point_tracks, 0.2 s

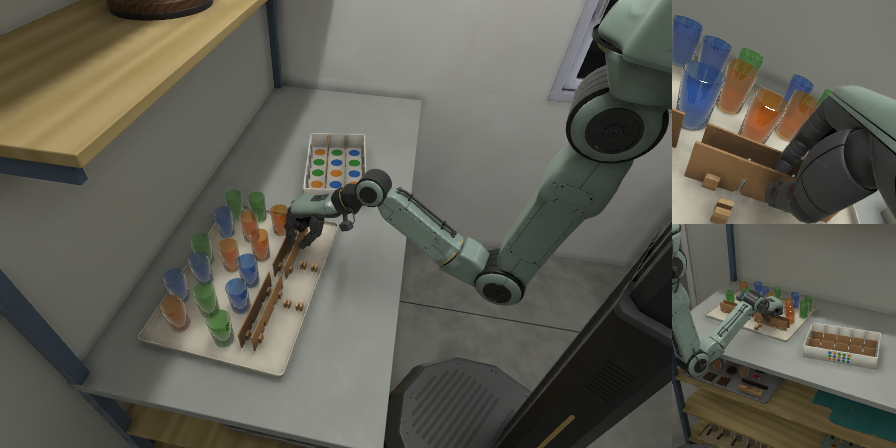R -98 42 1054, -29 74 61, -88 -45 13, 0, tips 20 42 149, 21 70 151, 8 53 89, -13 48 79. Base. Camera 817, 1 -72 -69
0: (308.8, 203.8, 0.981)
1: (300.5, 241.0, 1.053)
2: (293.8, 237.5, 1.055)
3: (0.020, 0.042, 0.149)
4: (0.021, 0.070, 0.151)
5: (0.008, 0.053, 0.089)
6: (-0.013, 0.048, 0.079)
base: (0.000, 0.000, 0.000)

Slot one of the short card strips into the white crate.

0: (307.8, 204.4, 0.983)
1: (299.7, 241.4, 1.055)
2: (293.0, 237.9, 1.058)
3: (0.020, 0.047, 0.149)
4: (0.022, 0.064, 0.151)
6: (-0.013, 0.049, 0.079)
